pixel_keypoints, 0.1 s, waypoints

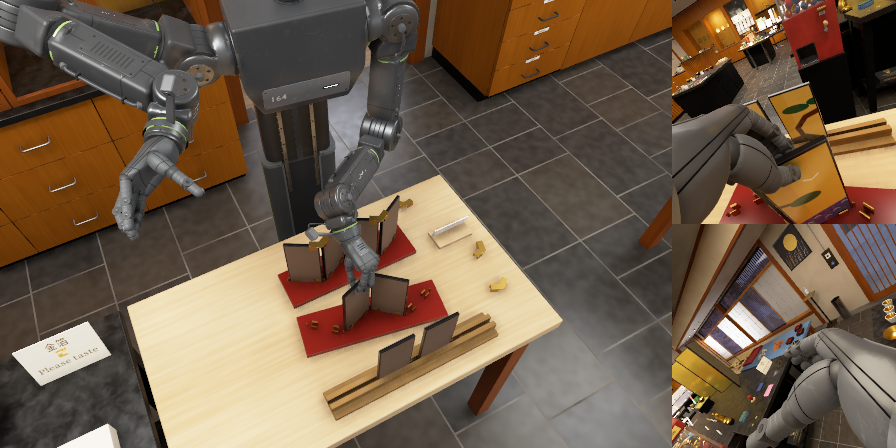R -229 -21 702, 55 73 -41, -84 49 -25, 81, tips 13 -10 103, 18 89 104, 3 90 105, -11 90 102, -24 88 86. L 48 143 1200, -7 83 56, -73 -42 53, 4, tips 13 -30 104, 20 -46 105, 6 -46 105, -9 -35 47, -18 -35 43. Base. Camera 2011, -4 -59 -80

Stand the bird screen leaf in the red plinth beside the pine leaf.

R292386499360450499291503499 L525530503517590501523596504t501490497i499504498m499504498r500500500l500500500 B501500500
